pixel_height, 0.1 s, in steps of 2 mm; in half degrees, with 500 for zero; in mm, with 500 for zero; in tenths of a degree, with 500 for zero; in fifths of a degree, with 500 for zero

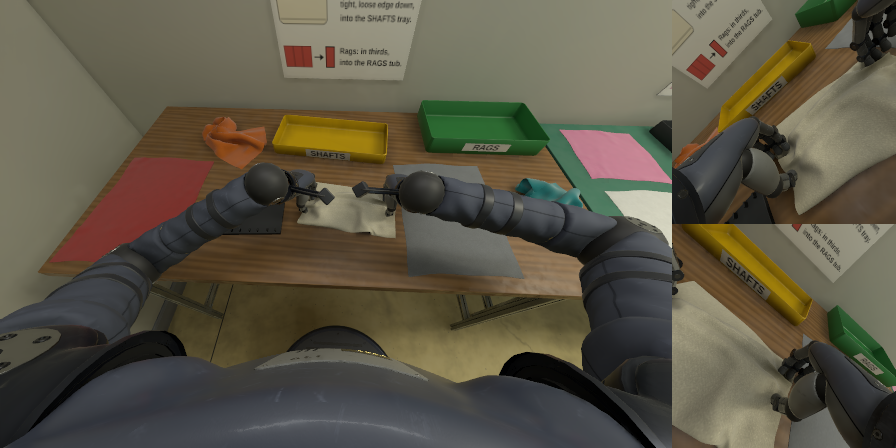R 140 485 362, 0 100 5, 9 -5 100, 31, tips 15 25 124, 21 71 125, 4 72 125, -13 69 122, -28 71 109. L -77 485 372, 1 100 4, -26 5 -97, 31, tips 15 -25 124, 21 -70 125, 4 -71 125, -13 -69 122, -28 -71 110. Base. Head 3 58. Camera 1351, 0 85 53, 100 0 0

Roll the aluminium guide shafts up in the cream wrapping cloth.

R387204432501500500469t503528491i500486496m501492498r500497500l500497500 L307201432500500500469t503472491i500515495m500508497r500503500l500503500 B500500500
